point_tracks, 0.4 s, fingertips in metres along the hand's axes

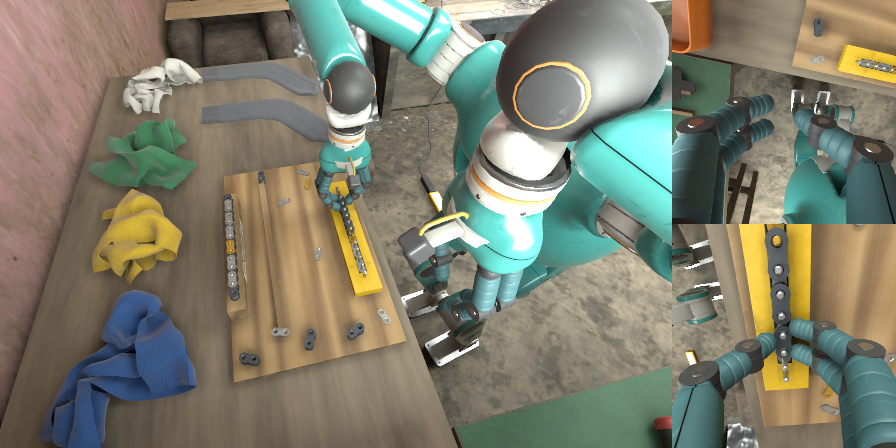R 11 -49 674, -4 62 78, -97 15 -17, 10, tips 0 -14 145, 12 12 147, -12 13 147. L 123 64 364, 0 61 79, -38 -73 57, 16, tips 0 17 145, 12 -16 147, -12 -16 147. Base. Camera 550, 1 -61 -79
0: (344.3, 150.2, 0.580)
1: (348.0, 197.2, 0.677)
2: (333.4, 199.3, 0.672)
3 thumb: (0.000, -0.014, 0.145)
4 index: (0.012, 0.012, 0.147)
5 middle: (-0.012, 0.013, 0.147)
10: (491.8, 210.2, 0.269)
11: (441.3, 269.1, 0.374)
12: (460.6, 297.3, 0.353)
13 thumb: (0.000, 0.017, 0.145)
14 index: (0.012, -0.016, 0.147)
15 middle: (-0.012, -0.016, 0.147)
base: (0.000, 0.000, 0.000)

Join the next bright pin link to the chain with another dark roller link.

0: (344.3, 150.5, 0.581)
1: (350.0, 197.1, 0.678)
2: (331.5, 199.8, 0.672)
3 thumb: (0.000, -0.018, 0.145)
4 index: (0.012, 0.017, 0.147)
5 middle: (-0.012, 0.017, 0.147)
10: (491.8, 210.2, 0.269)
11: (441.3, 269.0, 0.374)
12: (460.7, 297.4, 0.353)
13 thumb: (0.000, 0.018, 0.145)
14 index: (0.012, -0.016, 0.146)
15 middle: (-0.012, -0.016, 0.146)
